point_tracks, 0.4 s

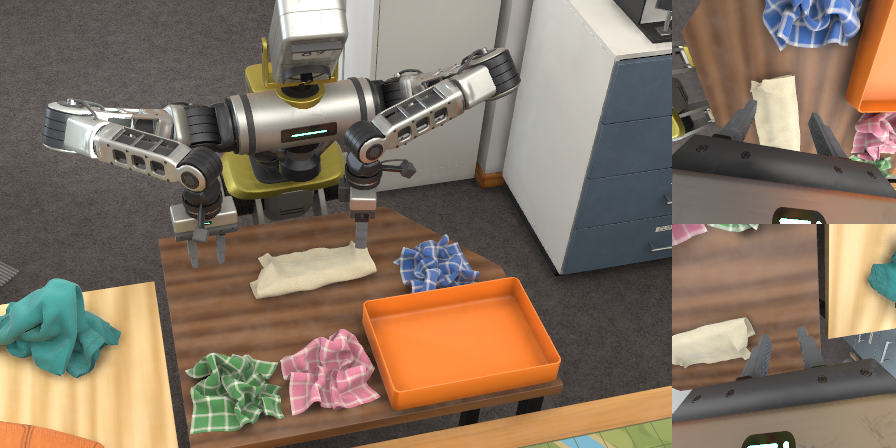R -236 62 1758, -3 74 67, -96 17 -23, 37. L 48 7 1851, -2 74 68, -1 68 -74, 73. Base. Camera 2164, 2 -74 -67
0: (202.3, 207.7, 1.677)
1: (222.0, 254.1, 1.764)
2: (191.1, 259.6, 1.751)
10: (362.2, 179.0, 1.769)
11: (359.9, 243.2, 1.816)
12: (359.6, 210.6, 1.885)
base: (0.000, 0.000, 0.000)

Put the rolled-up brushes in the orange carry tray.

0: (202.3, 207.5, 1.677)
1: (222.0, 253.9, 1.764)
2: (191.1, 259.5, 1.751)
10: (337.8, 190.8, 1.774)
11: (341.8, 255.2, 1.820)
12: (331.4, 221.4, 1.890)
